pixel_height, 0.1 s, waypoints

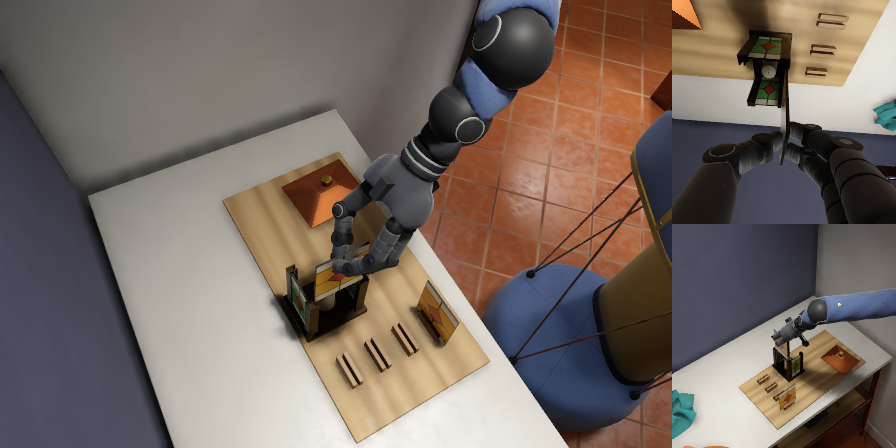R 51 692 369, -48 82 -32, 52 -3 -85, 0, tips 0 -11 176, 15 10 178, -15 9 178. Base. Camera 960, 4 85 52, 100 -5 0

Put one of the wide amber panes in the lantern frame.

R345257264500499500500t500516493i500489495m500487494 B500500500
